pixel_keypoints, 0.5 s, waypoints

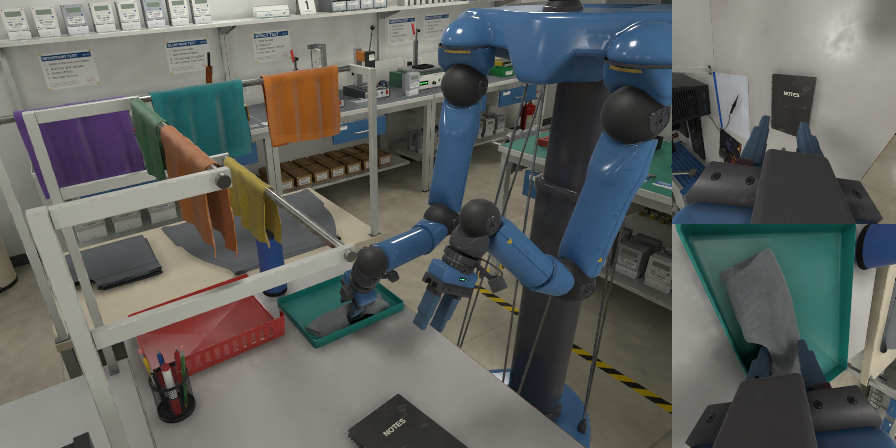R 38 221 1317, -21 59 78, -47 -76 45, 39. L 183 192 950, -38 91 18, 77 21 60, 40. Base. Camera 834, -5 -89 -45

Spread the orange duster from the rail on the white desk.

R525585497519634495508603498 L618564500 B500500500
